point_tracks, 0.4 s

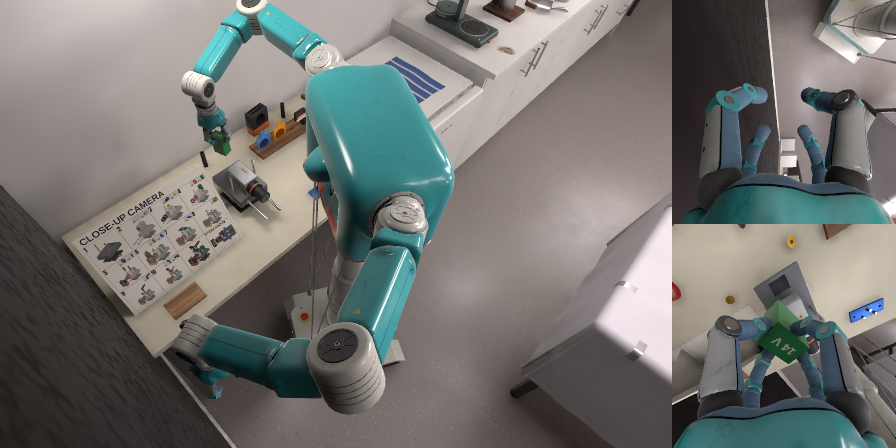R -379 -282 1344, 1 47 88, 89 40 -23, 38, tips 0 -26 121, 18 0 122, 0 26 121, -20 0 122. L -246 320 896, -4 56 83, 3 -83 56, 53, tips 0 33 123, 33 0 123, 0 -33 123, -33 0 123. Base. Camera 2064, 4 -56 -83
0: (207.0, 109.3, 1.238)
1: (210.2, 132.6, 1.350)
2: (225.1, 139.0, 1.337)
3: (0.000, -0.026, 0.121)
4: (0.018, 0.000, 0.122)
5: (0.000, 0.026, 0.121)
6: (-0.020, 0.000, 0.122)
10: (208.9, 355.1, 0.797)
11: (223.7, 354.6, 0.916)
12: (217.5, 389.5, 0.875)
13: (0.000, 0.033, 0.123)
14: (0.033, 0.000, 0.123)
15: (0.000, -0.033, 0.123)
16: (-0.033, 0.000, 0.123)
base: (0.000, 0.000, 0.000)

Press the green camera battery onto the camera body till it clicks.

0: (206.7, 109.7, 1.263)
1: (215.9, 132.7, 1.376)
2: (221.4, 140.9, 1.356)
3: (0.000, 0.012, 0.093)
4: (-0.026, 0.000, 0.072)
5: (-0.002, -0.022, 0.077)
6: (0.027, 0.000, 0.069)
10: (208.9, 355.3, 0.796)
11: (223.7, 354.9, 0.916)
12: (217.5, 389.7, 0.875)
14: (0.032, 0.000, 0.123)
base: (-0.001, 0.000, 0.000)
